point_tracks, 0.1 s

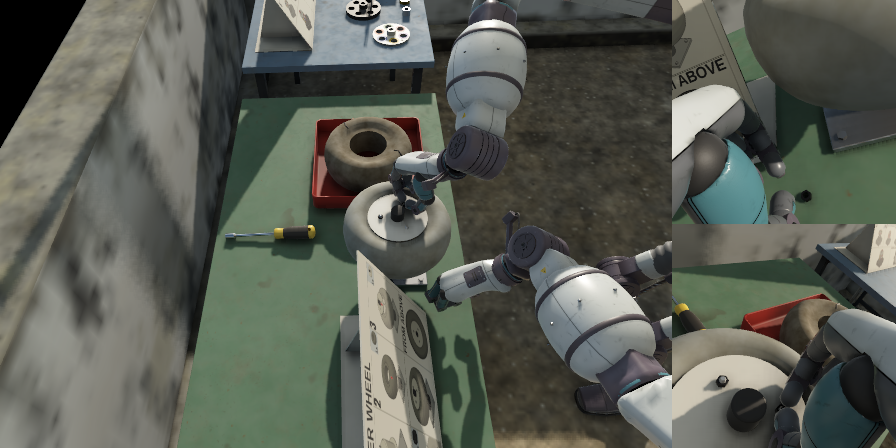R 156 -44 1119, -7 68 73, -52 -65 55, 0, tips 25 46 133, 27 70 135, 9 56 81. L 259 168 1126, 1 49 87, 97 -22 11, 6, tips 24 -39 133, 26 -77 136, 8 -54 93. Base. Camera 1043, -4 -60 -80
0: (416.0, 161.3, 1.032)
1: (408.4, 205.8, 1.114)
2: (403.0, 200.0, 1.125)
3: (0.025, 0.046, 0.133)
4: (0.027, 0.070, 0.135)
5: (0.009, 0.056, 0.081)
10: (462.7, 276.9, 1.022)
11: (457.0, 297.2, 1.128)
12: (446.0, 299.9, 1.125)
13: (0.024, -0.039, 0.133)
14: (0.026, -0.077, 0.136)
15: (0.008, -0.054, 0.093)
base: (0.000, 0.000, 0.000)

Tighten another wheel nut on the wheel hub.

0: (417.9, 165.7, 1.025)
1: (406.7, 207.6, 1.113)
2: (405.2, 200.7, 1.125)
3: (0.026, 0.056, 0.128)
4: (0.028, 0.062, 0.131)
5: (0.009, 0.056, 0.079)
10: (462.6, 276.9, 1.022)
11: (457.0, 297.1, 1.128)
12: (445.8, 299.8, 1.125)
15: (0.008, -0.054, 0.094)
